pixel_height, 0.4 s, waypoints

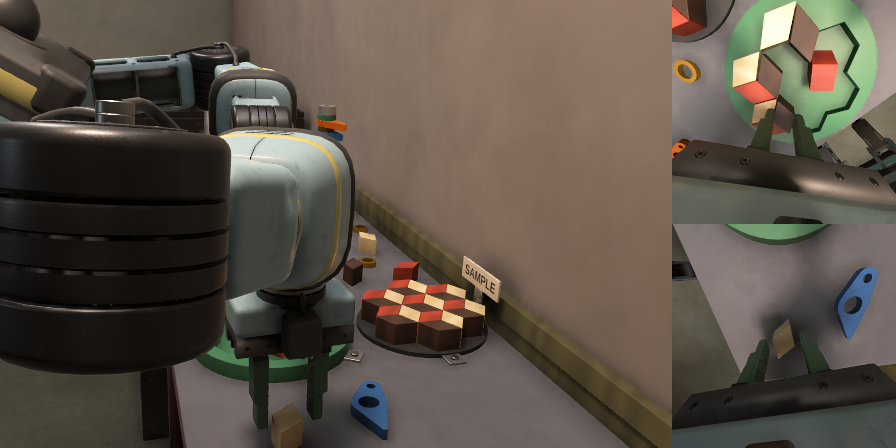R -30 363 560, 0 100 0, 93 0 36, 43. L -86 348 805, 0 100 0, -68 0 -74, 26. Base. Camera 401, 1 30 95, 100 -5 0

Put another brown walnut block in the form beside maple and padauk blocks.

L258292050500500500496
